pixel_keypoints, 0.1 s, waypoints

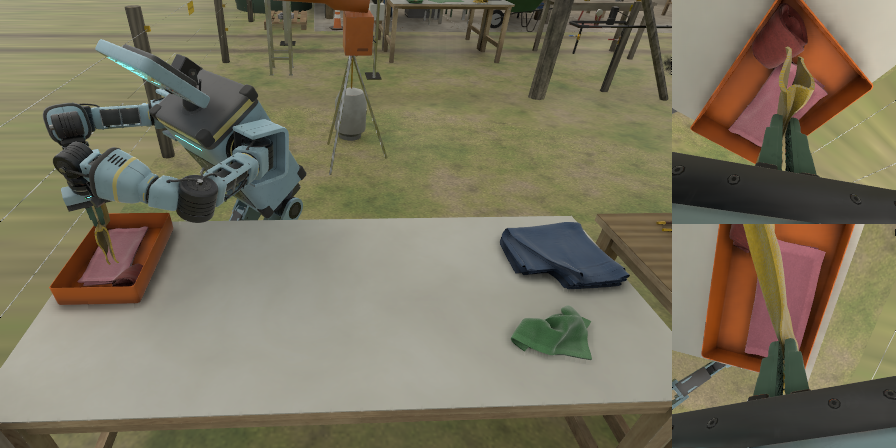R -759 -101 1316, 8 89 44, -86 28 -43, 4. L -670 -10 1195, -11 71 69, -86 29 -43, 6. Base. Camera 931, 1 -81 -58

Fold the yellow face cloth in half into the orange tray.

R244395500259449498253451501 L251445500260494502266493499 B500501503
